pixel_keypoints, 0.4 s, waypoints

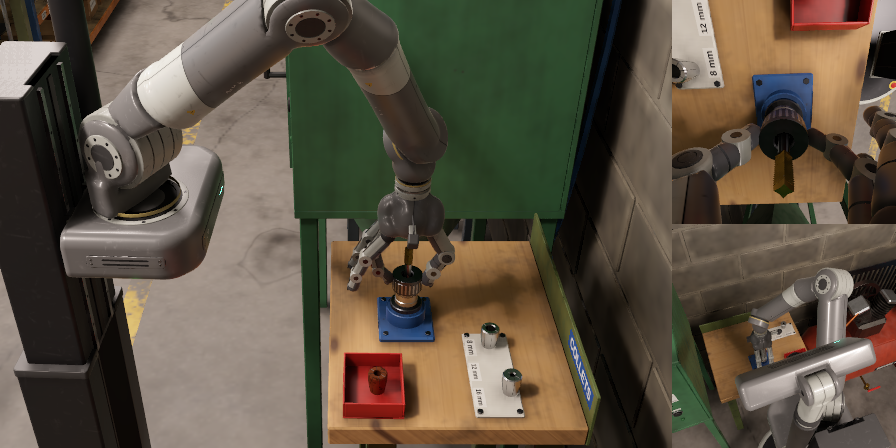R 128 90 1493, 0 82 57, -100 -5 8, 47, tips 0 -36 175, 30 95 176, 0 34 177, -30 99 175. Camera 1028, 0 -83 -56

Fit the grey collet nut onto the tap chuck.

R572490501579584491560562511t500518495i500500500m500473492r500497501
